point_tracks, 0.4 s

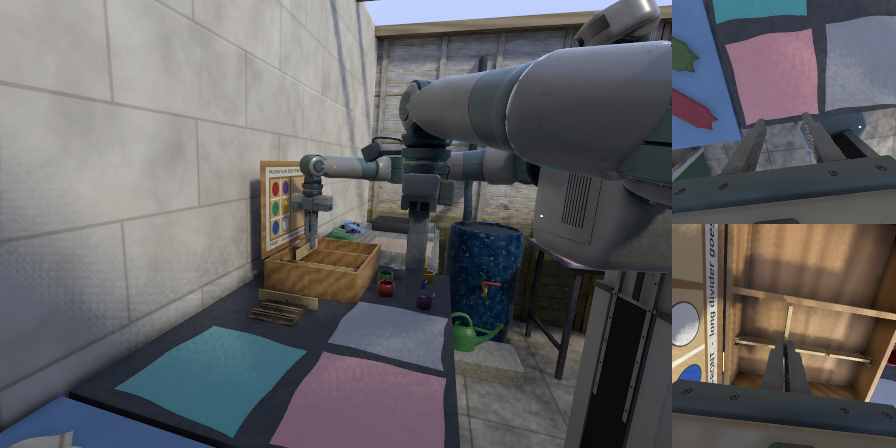R -85 68 1115, -5 98 18, 96 10 -28, 4. L 123 88 528, -4 98 19, 30 -17 94, 59. Base. Camera 409, 4 -98 -19
0: (310.7, 207.8, 1.093)
1: (306.0, 243.2, 1.118)
2: (312.8, 244.0, 1.111)
10: (420.2, 203.2, 0.505)
11: (415.3, 271.2, 0.565)
12: (411.2, 287.8, 0.490)
base: (0.000, 0.000, 0.000)

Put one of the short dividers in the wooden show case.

0: (310.2, 208.7, 1.095)
1: (306.1, 244.0, 1.120)
2: (311.7, 244.7, 1.115)
10: (420.3, 203.2, 0.505)
11: (415.4, 271.2, 0.565)
12: (411.3, 287.8, 0.490)
